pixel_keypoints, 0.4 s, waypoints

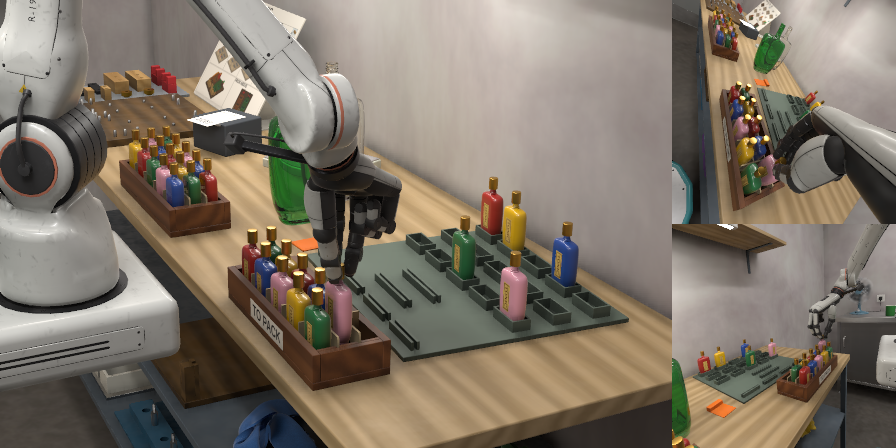R 2 56 1514, 0 92 39, 33 -37 87, 6, tips 21 54 176, 33 81 178, 9 81 177, -14 61 79, -32 60 72. Base. Camera 742, 0 -94 -35

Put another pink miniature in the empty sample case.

R501469507499595508504585505t500508498i499495498m500495498r499500500l501500500 B500500500
